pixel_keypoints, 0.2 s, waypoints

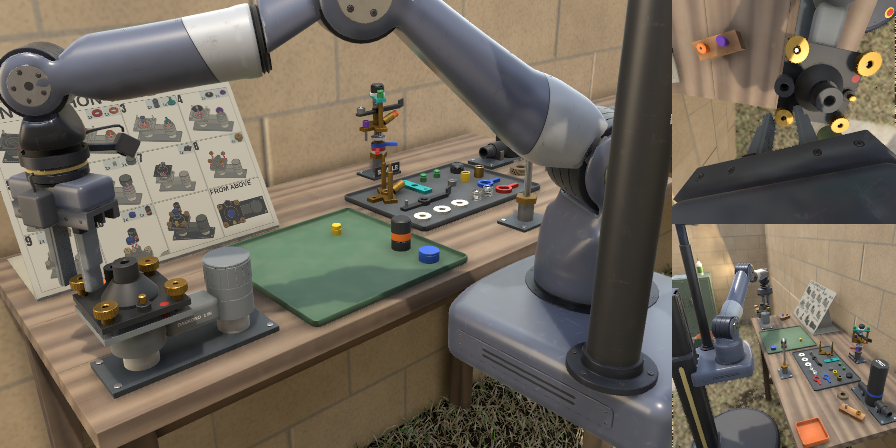R -294 60 746, 4 93 37, 90 13 -42, 30. Base. Camera 443, -4 -93 -37

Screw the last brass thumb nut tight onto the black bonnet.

R225427498224577485267574513 B500500500
